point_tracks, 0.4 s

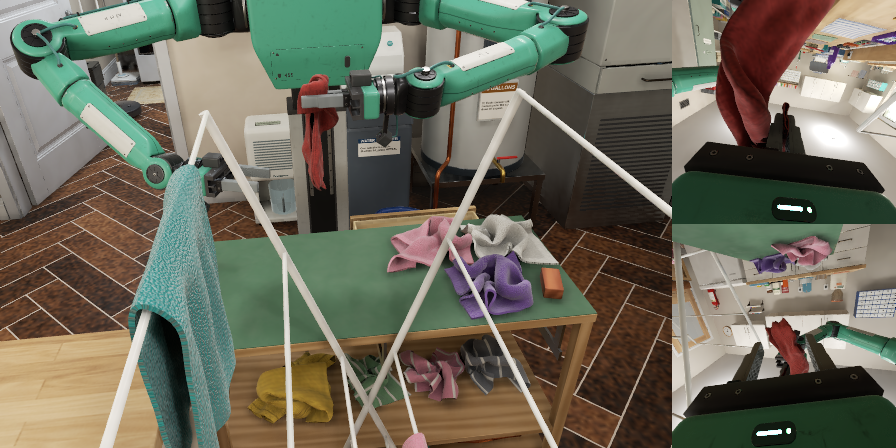R -158 -91 1098, 98 10 -19, 21 -46 86, 62. L -50 -221 961, -99 8 -7, 10 52 -85, 5. Base. Camera 1531, -4 -85 -53
0: (203.0, 173.6, 1.120)
1: (250.8, 186.8, 1.063)
2: (264.3, 171.0, 1.133)
10: (373.4, 95.2, 0.969)
11: (307.3, 101.6, 0.950)
12: (306.5, 97.1, 0.972)
base: (0.000, 0.000, 0.000)

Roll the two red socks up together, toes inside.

0: (218.1, 172.0, 1.143)
1: (258.3, 184.0, 1.065)
2: (278.0, 172.0, 1.140)
10: (370.2, 92.6, 0.988)
11: (309.9, 103.4, 0.945)
12: (306.4, 100.0, 0.962)
